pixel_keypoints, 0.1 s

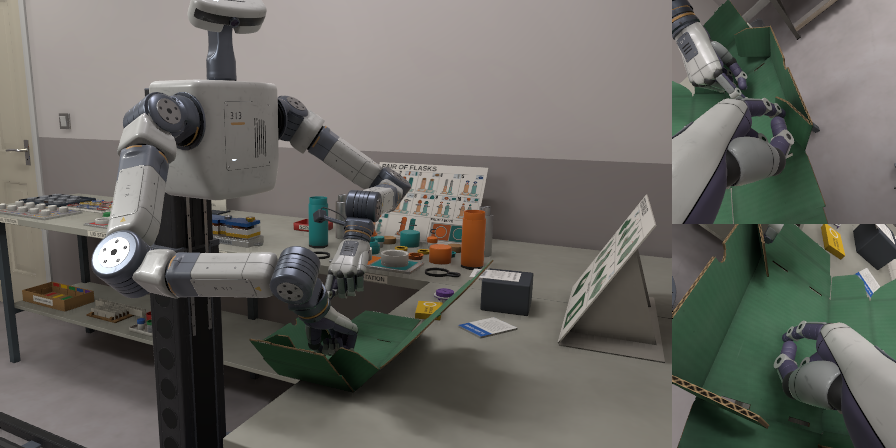R -21 261 1049, -3 99 15, 60 -10 79, 0, tips 33 78 95, 29 111 121, 6 40 64, -10 38 59, -22 37 54. L 14 171 1265, 2 97 24, 37 -23 90, 0, tips 33 -78 94, 28 -111 121, 6 -40 64, -10 -38 59, -22 -37 55. Base. Camera 1280, 0 -98 -20

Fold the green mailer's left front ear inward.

R491626504483725500490720500t500500500i497487504m500500500r500499501l500500500 L517526507519601507517606507t500500501i501500500m500500500r500500500l500500500 B500500500
